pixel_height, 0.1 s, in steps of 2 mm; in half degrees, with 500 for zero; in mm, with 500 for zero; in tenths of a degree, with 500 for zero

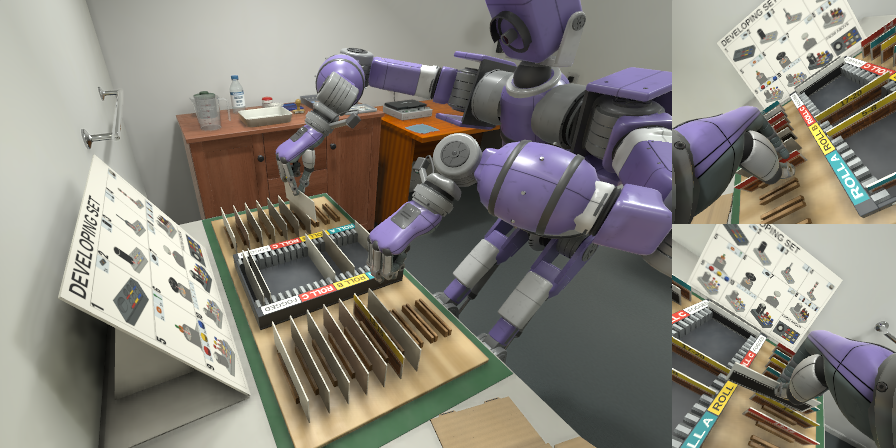R -86 353 723, 0 100 -3, -91 -2 -42, 0, tips 15 40 124, 17 52 126, 7 43 65, -10 42 57. L 88 396 478, -2 100 -1, 88 2 47, 1, tips 15 -35 125, 16 -59 125, 6 -43 74, -10 -40 66. Base. Camera 1348, 0 52 85, 100 0 0

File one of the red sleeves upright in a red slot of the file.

R289198497497503502500t501510496i502489496m500500498r500500500 L390291475500503499501t500501500i500500499m500500500r500500500 B500500500
